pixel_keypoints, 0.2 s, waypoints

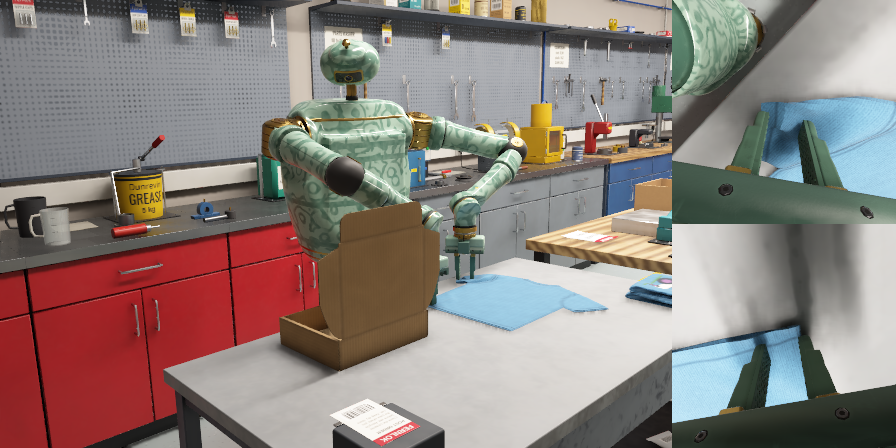R 245 200 1610, 4 98 19, -64 -12 75, 28. L 388 155 1804, 4 98 18, 95 1 -30, 30. Base. Camera 525, -4 -98 -19

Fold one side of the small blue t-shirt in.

R589546499595614502584609498 L627518500634577501621576500
